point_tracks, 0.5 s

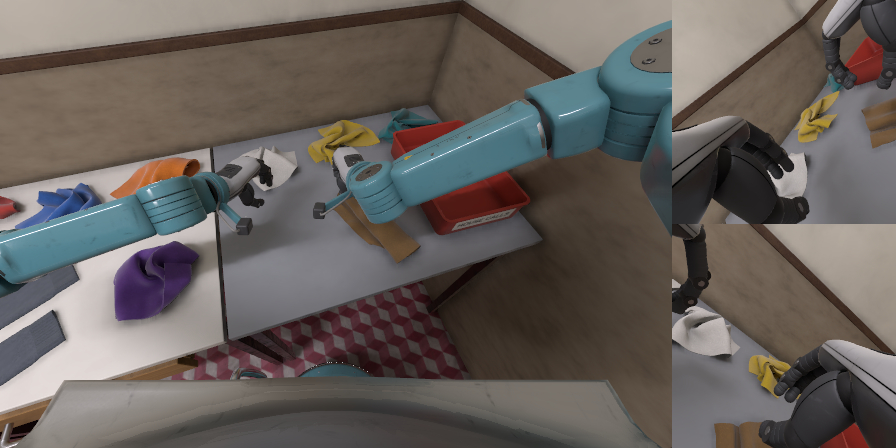R 11 -93 576, -10 26 96, -15 -96 24, 32, tips 15 25 124, 21 70 125, 4 74 125. L -160 -71 566, 13 26 96, -23 95 -23, 32, tips 15 -24 124, 21 -70 125, 4 -73 125. Base. Head 0 57. Camera 556, 0 -54 -84
0: (348.1, 153.6, 0.460)
1: (342.0, 192.3, 0.569)
2: (338.3, 170.7, 0.582)
3: (0.015, 0.025, 0.124)
4: (0.021, 0.070, 0.125)
5: (0.004, 0.074, 0.125)
10: (234.1, 164.3, 0.451)
11: (258.3, 201.6, 0.560)
12: (265.4, 179.8, 0.571)
13: (0.015, -0.024, 0.124)
14: (0.021, -0.070, 0.125)
15: (0.004, -0.073, 0.125)
base: (0.000, 0.000, 0.000)
head: (0.000, 1.000)

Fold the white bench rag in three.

0: (343.4, 149.1, 0.468)
1: (337.0, 187.4, 0.577)
2: (330.6, 166.1, 0.588)
3: (0.015, 0.022, 0.124)
4: (0.021, 0.071, 0.125)
5: (0.004, 0.071, 0.125)
10: (224.5, 169.0, 0.446)
11: (250.5, 204.1, 0.557)
12: (255.2, 181.0, 0.568)
13: (0.016, -0.023, 0.124)
14: (0.021, -0.071, 0.125)
15: (0.004, -0.072, 0.125)
